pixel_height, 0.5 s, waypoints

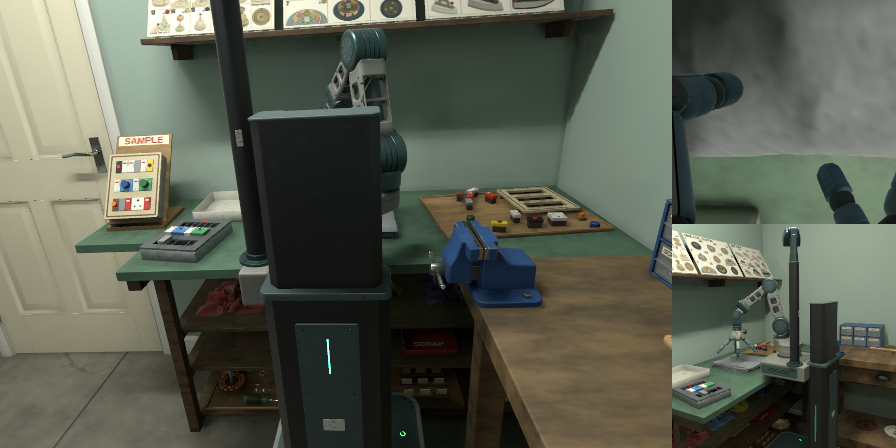R -31 439 1352, -4 100 4, -74 -1 -67, 85, tips 0 -52 157, 124 0 138, 0 52 157, -124 0 139. Base. Camera 539, -2 37 93, 100 6 0

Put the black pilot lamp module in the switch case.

R392191101496531497499t500500500i499500501m500500500r500500499 B500500500
